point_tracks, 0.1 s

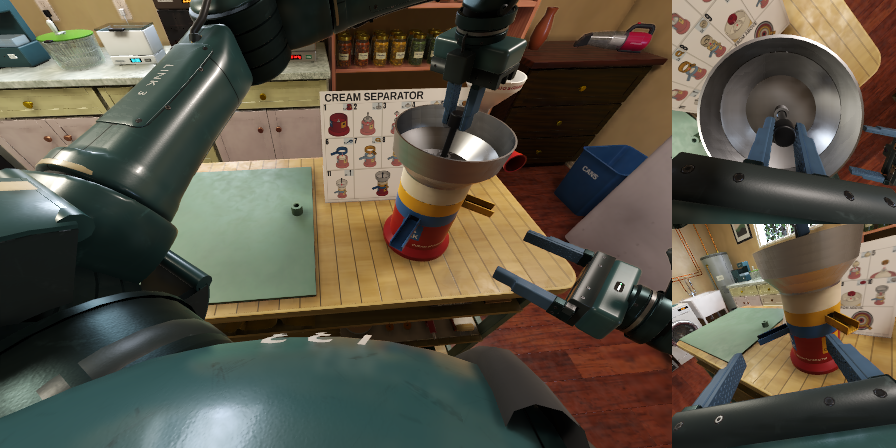R 290 51 400, -64 -44 63, 76 -49 44, 99. L 212 -183 441, 13 60 79, 60 58 -54, 24. Base. Head 31 48. Camera 527, 0 -67 -74
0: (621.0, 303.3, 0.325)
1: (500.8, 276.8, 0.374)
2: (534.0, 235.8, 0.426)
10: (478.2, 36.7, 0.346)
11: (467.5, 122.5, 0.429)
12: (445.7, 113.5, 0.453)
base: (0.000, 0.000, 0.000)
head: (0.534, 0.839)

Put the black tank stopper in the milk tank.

0: (621.1, 302.9, 0.325)
1: (500.9, 276.6, 0.374)
2: (533.9, 235.7, 0.426)
10: (474.5, 47.8, 0.355)
11: (458.6, 127.1, 0.445)
12: (449.0, 122.9, 0.456)
head: (0.533, 0.838)
